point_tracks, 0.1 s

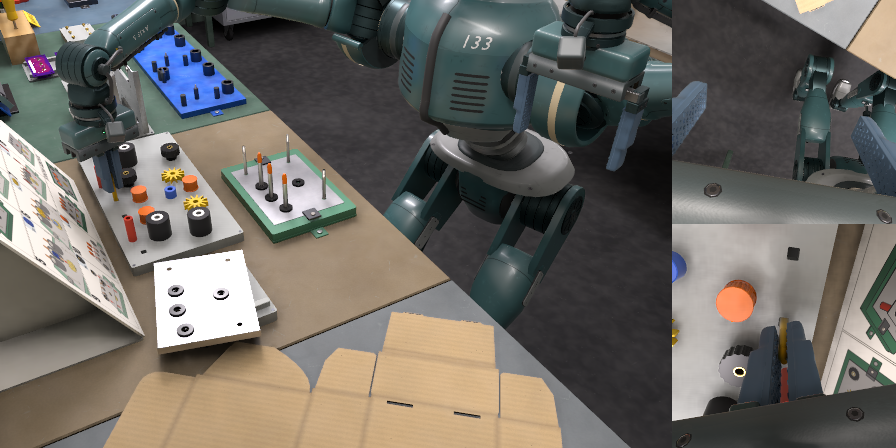R -376 -70 1104, 0 80 60, -64 46 -62, 6. L 267 -98 761, -1 80 60, -70 -43 57, 110. Base. Camera 657, 0 -80 -60
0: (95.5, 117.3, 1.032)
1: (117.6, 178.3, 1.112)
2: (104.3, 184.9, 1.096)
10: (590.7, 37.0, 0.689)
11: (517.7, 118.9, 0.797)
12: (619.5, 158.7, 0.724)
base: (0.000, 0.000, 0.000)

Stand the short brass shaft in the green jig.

0: (95.0, 115.3, 1.030)
1: (115.8, 177.3, 1.108)
2: (105.4, 182.4, 1.095)
10: (590.6, 37.3, 0.689)
11: (517.6, 119.1, 0.798)
12: (619.3, 158.9, 0.724)
